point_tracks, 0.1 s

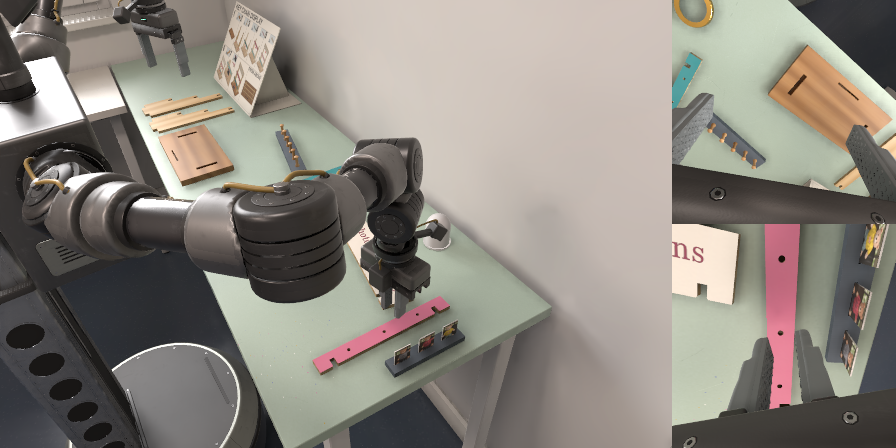R 100 142 825, 6 77 63, 69 43 -58, 20. L -384 -361 1077, 6 77 63, -80 -34 49, 110. Camera 710, -6 -77 -63
0: (393.9, 254.2, 0.749)
1: (383.6, 298.5, 0.837)
2: (401.1, 310.7, 0.813)
10: (150.5, 8.8, 1.002)
11: (149.1, 59.7, 1.109)
12: (185.1, 69.8, 1.046)

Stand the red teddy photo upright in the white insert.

0: (419.7, 267.4, 0.722)
1: (408.4, 311.2, 0.810)
2: (424.7, 326.0, 0.784)
10: (150.6, 8.8, 1.002)
11: (149.1, 59.7, 1.109)
12: (185.1, 69.7, 1.046)
